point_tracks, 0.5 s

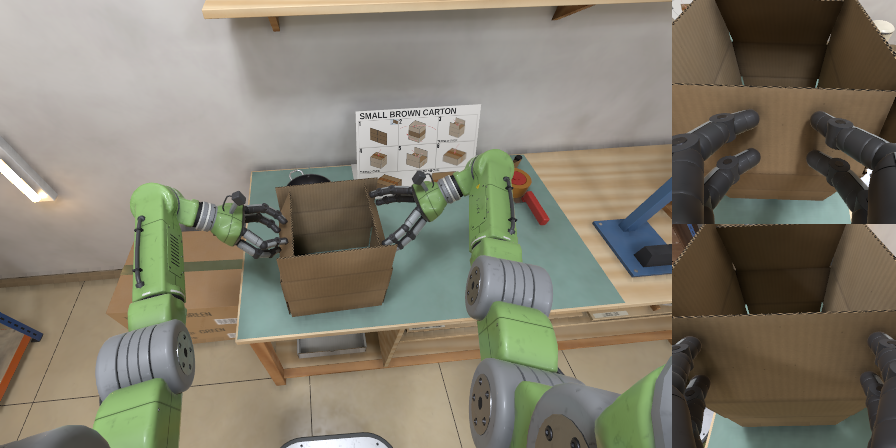R 114 -8 780, -84 42 36, -12 -78 62, 126, tips 18 -74 147, 18 75 146, -18 74 147, -18 -74 147. L -133 25 754, 83 24 50, 13 78 -61, 40, tips 18 28 146, 18 -28 146, -18 -28 147, -18 28 146. Base. Head -4 52. Camera 1592, 0 -62 -79
0: (429.6, 197.4, 0.737)
1: (389.4, 244.6, 0.735)
2: (376.4, 197.4, 0.825)
3: (0.018, -0.074, 0.147)
4: (0.018, 0.075, 0.146)
5: (-0.018, 0.074, 0.147)
6: (-0.018, -0.074, 0.147)
10: (225.8, 221.0, 0.694)
11: (277.9, 244.4, 0.736)
12: (277.3, 223.7, 0.772)
13: (0.018, 0.028, 0.146)
14: (0.018, -0.028, 0.146)
15: (-0.018, -0.028, 0.147)
16: (-0.018, 0.028, 0.146)
base: (0.000, 0.000, 0.000)
head: (-0.068, 0.905)

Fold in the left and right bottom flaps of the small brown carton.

0: (397.7, 207.4, 0.749)
1: (364.9, 258.0, 0.766)
2: (354.9, 210.9, 0.855)
3: (0.018, -0.073, 0.147)
4: (0.018, 0.074, 0.147)
10: (260.9, 224.4, 0.718)
11: (302.8, 252.8, 0.775)
12: (301.1, 232.5, 0.811)
14: (0.018, -0.028, 0.147)
15: (-0.018, -0.028, 0.146)
16: (-0.018, 0.028, 0.147)
